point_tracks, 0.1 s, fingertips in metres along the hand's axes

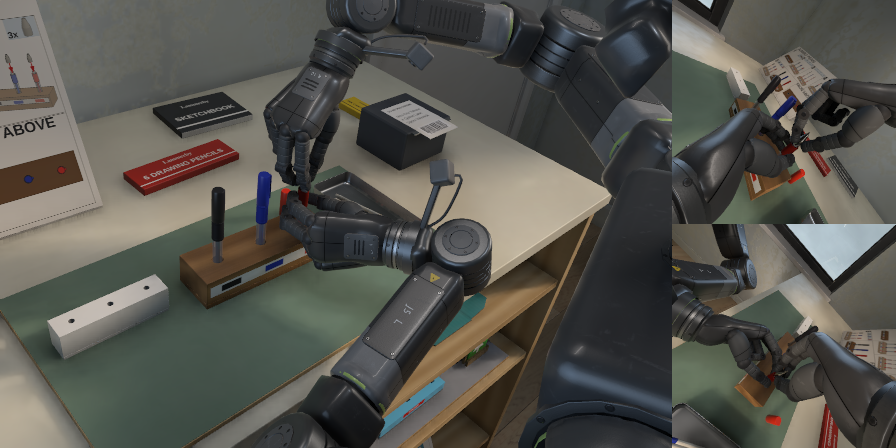R -40 -61 821, -11 78 61, -58 45 -68, 2, tips 15 37 124, 23 55 126, 7 54 125, -10 43 55, -22 42 51. L -41 -29 838, -50 -39 77, 87 -21 45, 9, tips 15 -35 125, 24 -59 125, 7 -59 125, -10 -43 56, -22 -42 51. Base. Camera 1376, 12 -79 -60
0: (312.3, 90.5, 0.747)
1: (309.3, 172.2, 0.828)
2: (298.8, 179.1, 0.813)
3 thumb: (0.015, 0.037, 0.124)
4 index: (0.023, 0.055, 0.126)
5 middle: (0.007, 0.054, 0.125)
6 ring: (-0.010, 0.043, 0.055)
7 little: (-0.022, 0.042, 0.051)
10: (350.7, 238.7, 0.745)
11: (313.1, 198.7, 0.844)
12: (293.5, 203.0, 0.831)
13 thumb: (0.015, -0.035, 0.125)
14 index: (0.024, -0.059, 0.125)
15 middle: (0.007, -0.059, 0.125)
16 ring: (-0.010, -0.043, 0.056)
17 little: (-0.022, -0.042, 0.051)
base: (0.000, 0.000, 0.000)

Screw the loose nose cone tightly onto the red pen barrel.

0: (312.7, 90.9, 0.747)
1: (310.9, 174.7, 0.825)
2: (297.1, 177.7, 0.816)
3 thumb: (0.016, 0.048, 0.120)
4 index: (0.022, 0.047, 0.122)
5 middle: (0.006, 0.051, 0.123)
6 ring: (-0.010, 0.043, 0.056)
7 little: (-0.021, 0.041, 0.051)
10: (350.8, 238.9, 0.745)
11: (310.1, 199.5, 0.842)
12: (296.5, 202.5, 0.833)
13 thumb: (0.016, -0.053, 0.118)
14 index: (0.022, -0.050, 0.122)
15 middle: (0.006, -0.049, 0.120)
